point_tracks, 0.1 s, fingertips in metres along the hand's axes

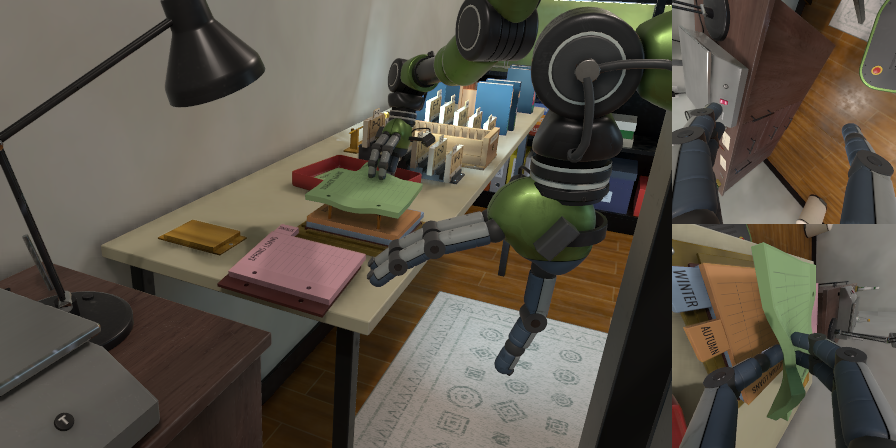R 90 -97 1211, -37 80 -47, -22 -57 -79, 5, tips 0 -7 140, 12 15 146, -12 15 145. L 100 80 520, -61 70 36, 79 59 18, 126, tips 0 75 145, 12 -74 147, -12 -74 147. Base. Camera 1286, 3 -92 -39
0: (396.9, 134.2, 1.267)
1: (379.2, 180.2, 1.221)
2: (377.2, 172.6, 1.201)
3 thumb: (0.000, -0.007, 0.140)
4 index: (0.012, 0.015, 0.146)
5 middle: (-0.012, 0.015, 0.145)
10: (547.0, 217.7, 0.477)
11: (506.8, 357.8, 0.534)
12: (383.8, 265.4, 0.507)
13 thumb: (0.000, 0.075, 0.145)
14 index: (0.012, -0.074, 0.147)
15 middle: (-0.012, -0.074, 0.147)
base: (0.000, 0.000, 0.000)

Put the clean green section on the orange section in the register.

0: (398.1, 133.9, 1.268)
1: (379.5, 179.0, 1.220)
2: (377.8, 172.9, 1.204)
3 thumb: (0.000, 0.007, 0.133)
4 index: (0.012, -0.001, 0.139)
5 middle: (-0.012, -0.004, 0.136)
10: (546.8, 217.5, 0.477)
11: (506.7, 357.7, 0.534)
12: (383.6, 265.3, 0.507)
